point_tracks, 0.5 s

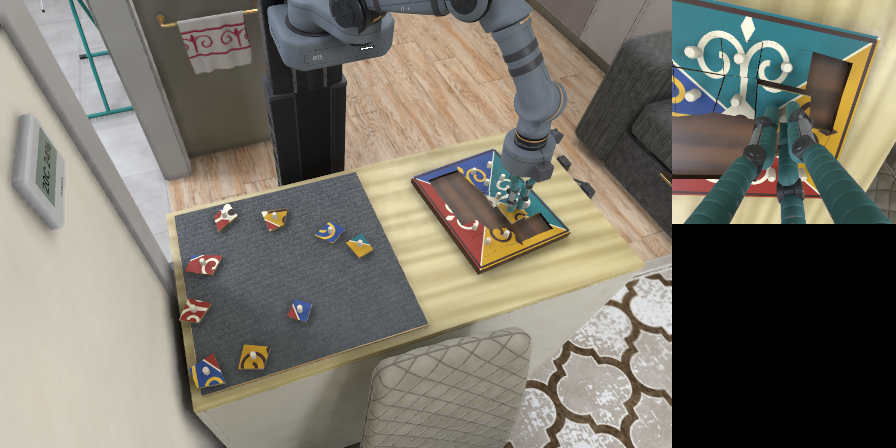R 426 -48 1105, 13 63 77, 96 10 -24, 11. Base. Camera 921, 0 -59 -81
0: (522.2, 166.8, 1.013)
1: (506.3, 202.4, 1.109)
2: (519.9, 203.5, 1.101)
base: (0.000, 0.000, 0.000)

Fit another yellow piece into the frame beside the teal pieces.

0: (522.2, 167.6, 1.017)
1: (508.8, 203.2, 1.111)
2: (517.6, 203.9, 1.106)
